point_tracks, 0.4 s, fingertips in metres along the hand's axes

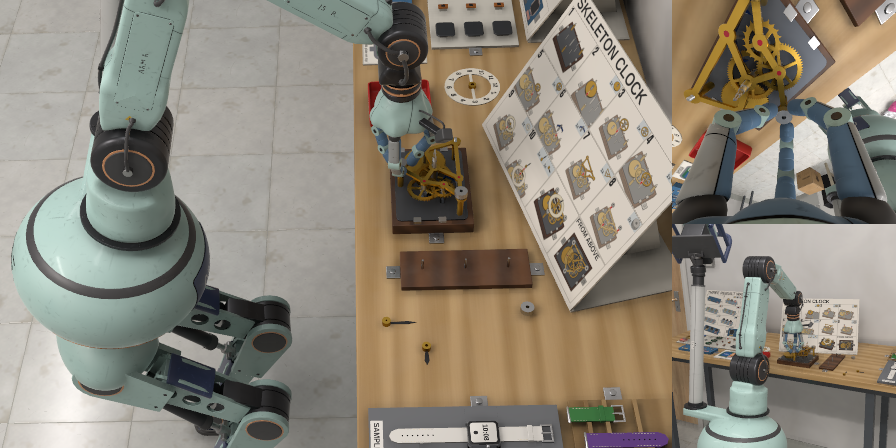R 104 -102 1736, 4 66 75, -97 19 -12, 18, tips 0 -17 147, 17 4 146, -13 12 147. Base. Camera 1315, -4 -66 -75
0: (400.2, 103.7, 1.646)
1: (411.2, 157.3, 1.738)
2: (388.1, 161.8, 1.733)
3 thumb: (0.000, -0.017, 0.147)
4 index: (0.017, 0.004, 0.146)
5 middle: (-0.013, 0.012, 0.147)
base: (0.000, 0.000, 0.000)

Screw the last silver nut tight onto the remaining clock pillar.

0: (400.3, 103.8, 1.646)
1: (414.5, 156.7, 1.739)
2: (384.9, 162.5, 1.733)
3 thumb: (0.000, -0.023, 0.146)
4 index: (0.020, 0.011, 0.147)
5 middle: (-0.019, 0.011, 0.147)
